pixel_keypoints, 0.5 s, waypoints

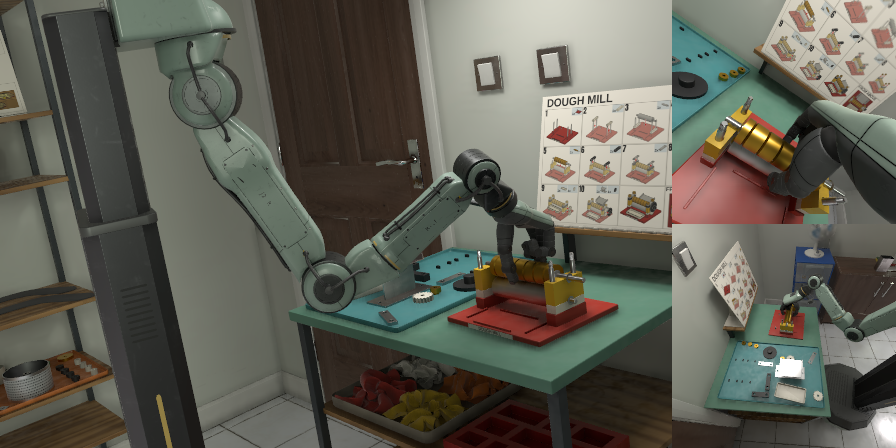R 383 93 1464, 15 96 22, 83 -24 51, 35, tips 19 19 148, 20 94 150, 8 53 87, -13 48 77. Base. Camera 1300, -16 -97 -20

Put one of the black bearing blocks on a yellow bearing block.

R681469498676561497697549499t501499501i500500500m500500502r500500502
